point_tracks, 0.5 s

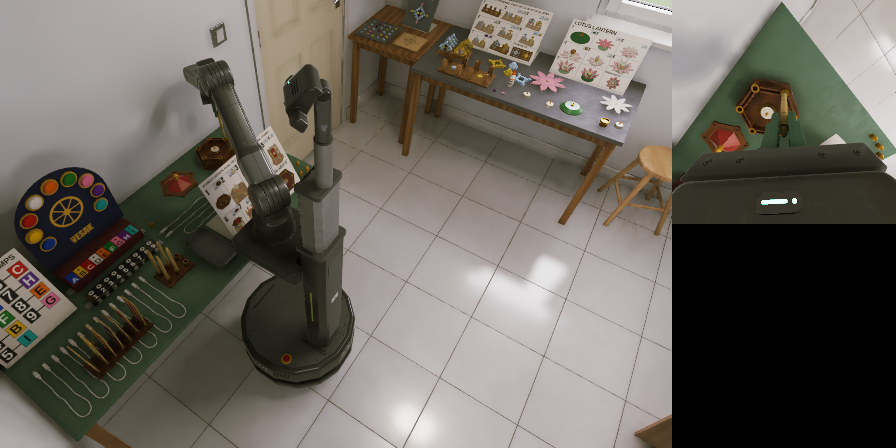R -527 -495 2004, -2 62 78, 96 -21 18, 10. Base. Camera 1469, 1 -62 -78
0: (212.2, 89.7, 1.910)
1: (214.1, 113.2, 2.001)
2: (221.0, 112.1, 2.007)
base: (0.000, 0.000, 0.000)

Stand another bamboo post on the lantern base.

0: (213.7, 95.3, 1.931)
1: (216.7, 118.1, 2.023)
2: (221.1, 117.4, 2.027)
